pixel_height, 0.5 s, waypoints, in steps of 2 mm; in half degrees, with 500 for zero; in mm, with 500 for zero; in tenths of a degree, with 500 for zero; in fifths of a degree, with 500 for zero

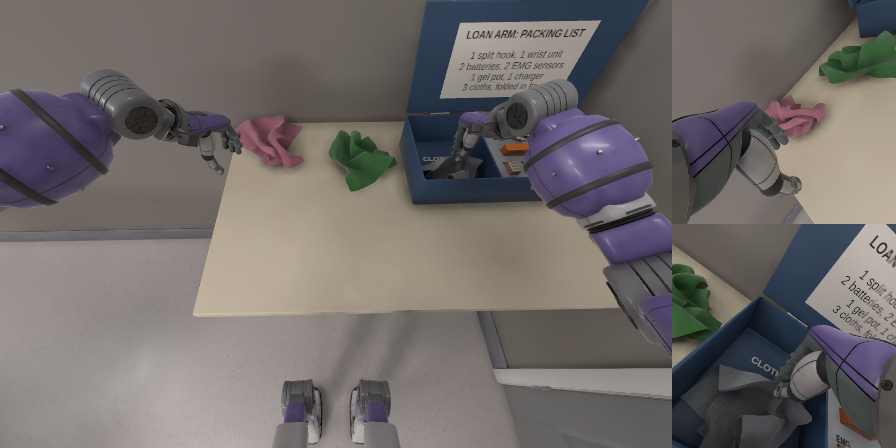R 294 446 454, 0 100 0, -3 0 100, 1, tips 13 36 126, 20 50 125, 4 53 126, -13 47 122. L -241 415 407, 0 100 0, -34 0 -94, 50, tips 15 -14 124, 21 -79 126, 4 -80 126, -12 -80 122. Base. Head 0 60. Camera 1285, 0 87 50, 100 0 0

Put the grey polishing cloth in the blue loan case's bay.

R452152413500500500499t504525491i499489495m501492497r500500500 L227157435500500500501t500500500i500500500m500500500r500500500
